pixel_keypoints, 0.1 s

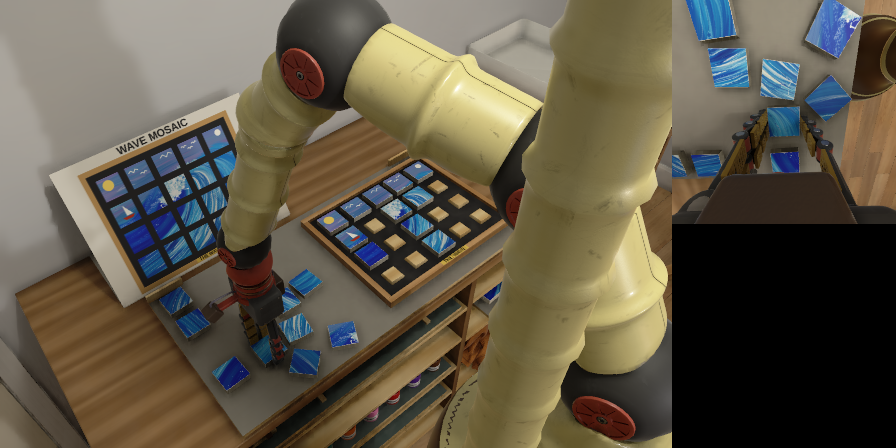R -126 222 1066, 4 71 71, 63 53 -57, 50. Base. Camera 940, -5 -71 -70

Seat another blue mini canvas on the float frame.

R422615494422657493441691496 B500500500
